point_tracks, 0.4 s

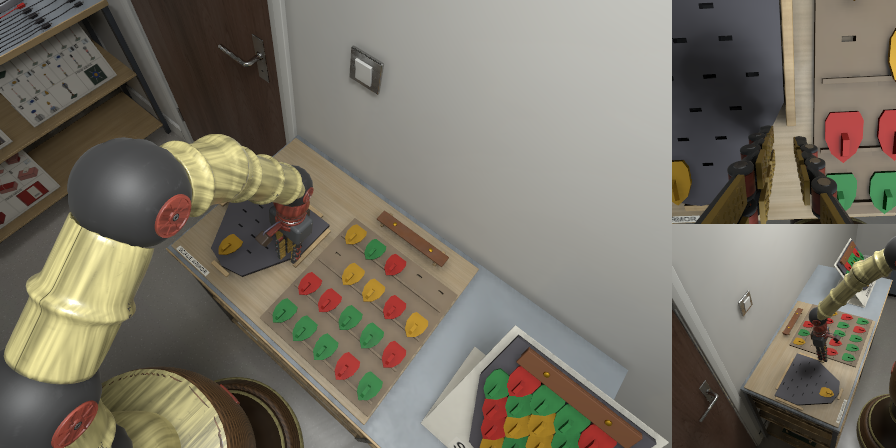R -117 74 1034, -11 54 84, 76 59 -28, 20. Base. Camera 1042, 2 -46 -89
0: (289.7, 227.3, 0.934)
1: (283.2, 247.6, 1.040)
2: (294.7, 257.2, 1.029)
base: (0.000, 0.000, 0.000)

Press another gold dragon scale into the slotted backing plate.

0: (331.7, 236.6, 0.926)
1: (321.3, 256.4, 1.032)
2: (333.3, 266.1, 1.021)
